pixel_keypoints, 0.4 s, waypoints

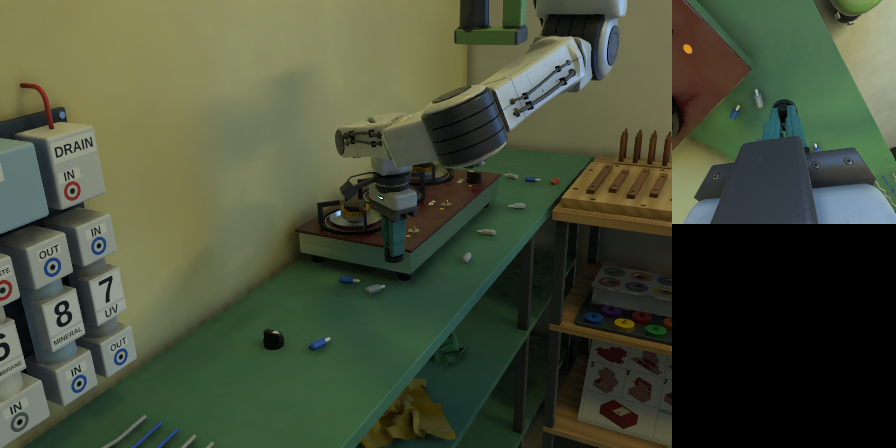R 112 46 1340, 6 93 36, 48 29 -82, 11. Base. Camera 658, -6 -93 -37

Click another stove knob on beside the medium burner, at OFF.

R563417535564500531564505537 B500500500
